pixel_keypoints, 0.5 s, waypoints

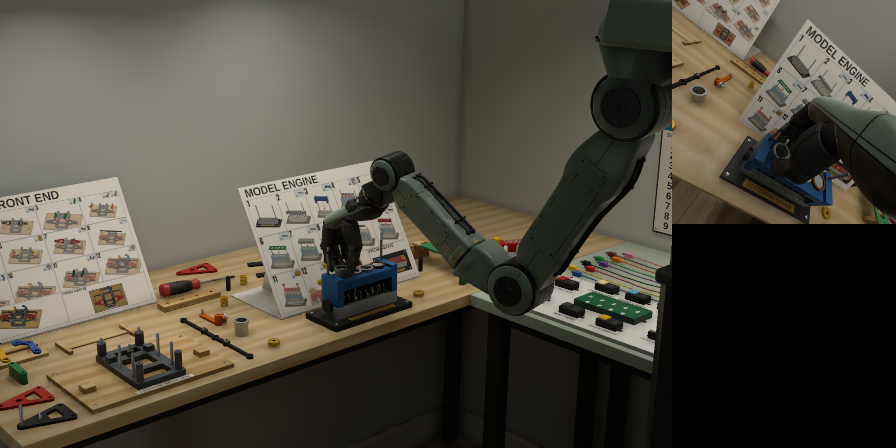R 14 89 2139, -2 96 29, -64 -24 73, 24, tips 20 34 148, 28 79 150, 5 76 150, -16 72 145. Base. Camera 1648, 0 -96 -29

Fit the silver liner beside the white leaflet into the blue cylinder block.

R507480500513566499498556501t500497500i500503500m500502500r500502500 B500500500
